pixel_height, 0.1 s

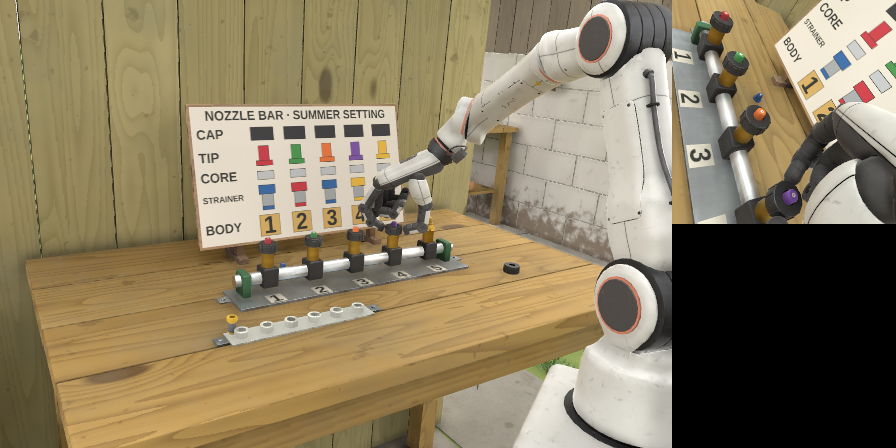R 145 379 1217, -2 100 3, -97 -2 23, 21, tips 24 36 155, 24 96 157, 9 62 105, -14 57 94, -30 55 85. Base. Camera 467, 1 29 96, 100 -5 0

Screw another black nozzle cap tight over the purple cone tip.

R392232087498457501501t499500500i500500500m500501500r500500500l500500500 B500500500
